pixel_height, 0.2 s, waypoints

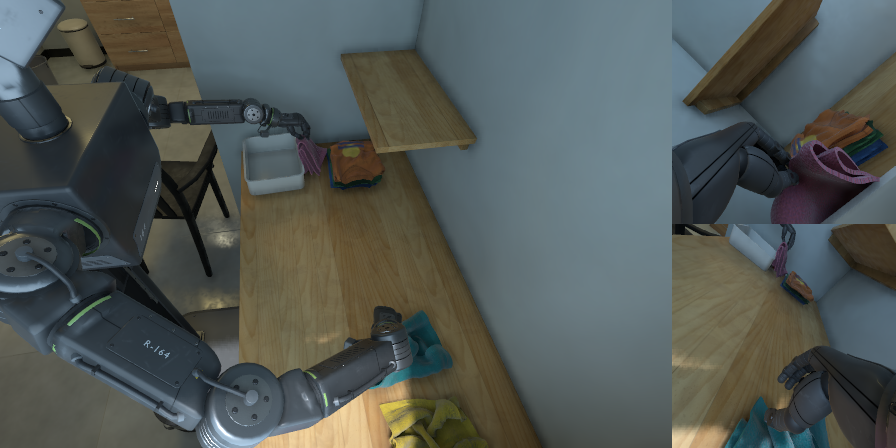R 114 791 298, 0 100 0, 15 0 99, 34, tips 13 16 104, 18 63 105, 3 63 105, -10 63 102, -23 64 92. L -99 728 974, 43 90 9, -88 44 -19, 2, tips 14 -30 104, 19 -46 107, 5 -44 106, -11 -38 102, -23 -40 92. Base. Camera 864, 1 78 62, 100 -2 0

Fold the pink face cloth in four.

R376329072500500500499t500501500i500499500m500500499r500500500l500500500 L298141120501500495498t504465481i497524488m500511494r501500500 B500500500
